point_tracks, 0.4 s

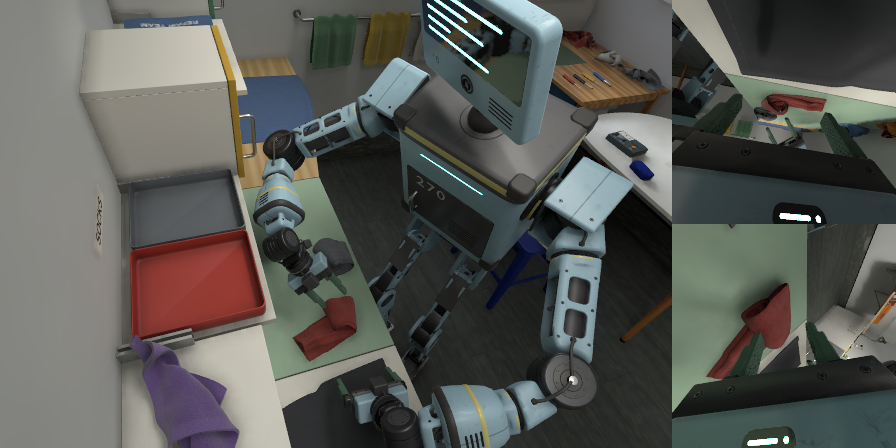R -10 194 1076, 60 69 41, 79 -57 -21, 59. L 67 361 938, -26 -12 96, -96 14 -25, 110. Base. Camera 1012, 10 -65 -75
0: (302.9, 266.6, 1.028)
1: (319.9, 303.2, 1.085)
2: (343.2, 287.3, 1.068)
10: (383.2, 406.5, 0.823)
11: (337.1, 384.4, 0.922)
12: (389.6, 371.5, 0.954)
base: (0.000, 0.000, 0.000)

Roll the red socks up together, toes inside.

0: (317.4, 259.6, 1.022)
1: (323.5, 299.8, 1.078)
2: (350.1, 284.7, 1.081)
10: (383.2, 406.7, 0.823)
11: (337.1, 384.6, 0.922)
12: (389.6, 371.7, 0.954)
